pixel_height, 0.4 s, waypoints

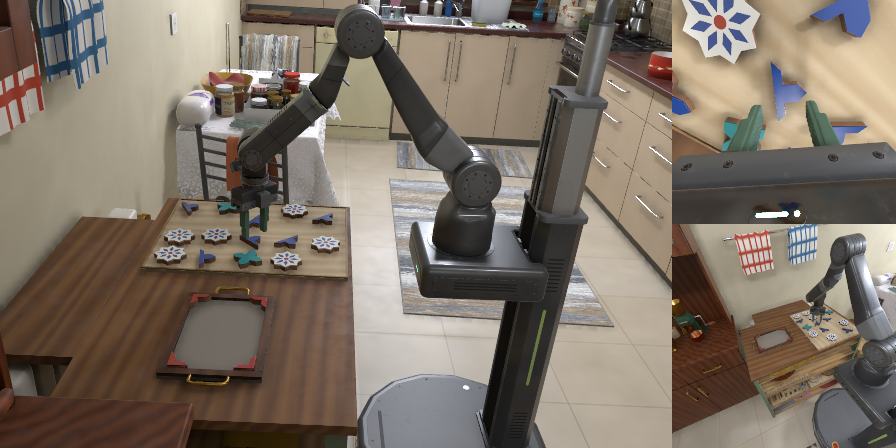R -168 734 1434, 0 100 -1, 71 1 70, 47. Base. Camera 787, 2 44 90, 100 -5 0

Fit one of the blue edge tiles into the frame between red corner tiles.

R253229047501500500500
